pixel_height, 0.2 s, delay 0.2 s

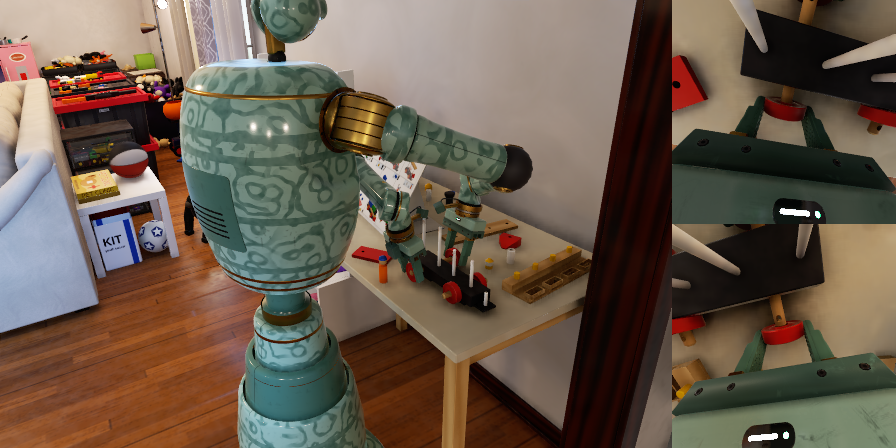R 279 683 1203, -23 96 -13, -47 0 88, 51. L 154 683 1135, 23 96 13, 47 1 -88, 51. Base. Camera 711, -3 43 90, 100 6 0

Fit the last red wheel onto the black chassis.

R453256027500500500490 L416270026500500499490 B500500500
